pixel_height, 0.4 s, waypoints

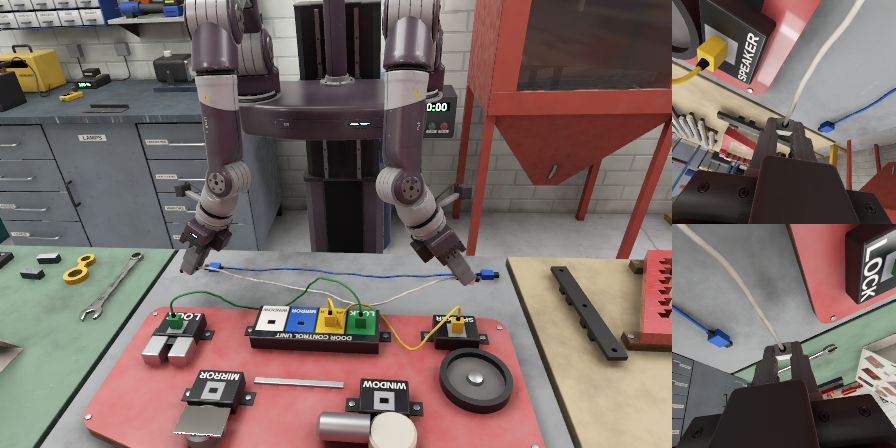R -324 530 724, -50 87 2, -32 -16 -93, 19. L 216 515 642, 55 83 -2, -19 16 97, 19. Base. Camera 618, -2 52 85, 100 5 0

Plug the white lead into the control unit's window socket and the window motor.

R201246147473528466481 L447264165479465530481 B500500500
